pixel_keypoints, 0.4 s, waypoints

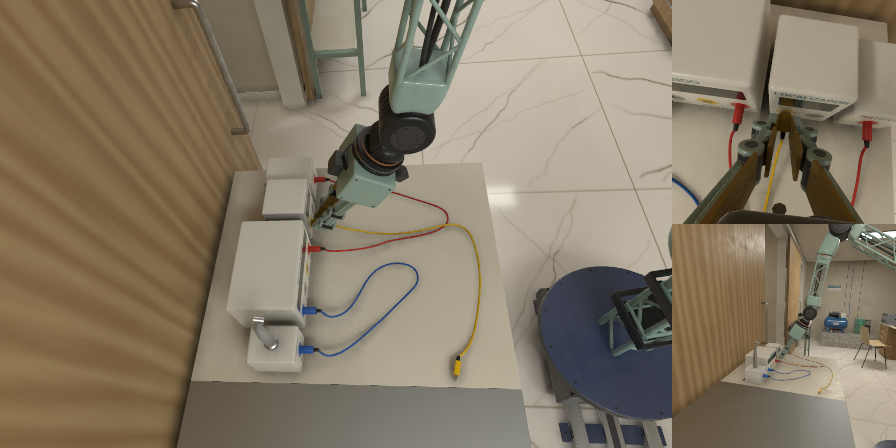R -27 -13 908, -40 45 80, 5 -86 50, 16. Base. Camera 818, -11 -51 -85

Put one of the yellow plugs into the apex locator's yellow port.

R501449503478498505479482501
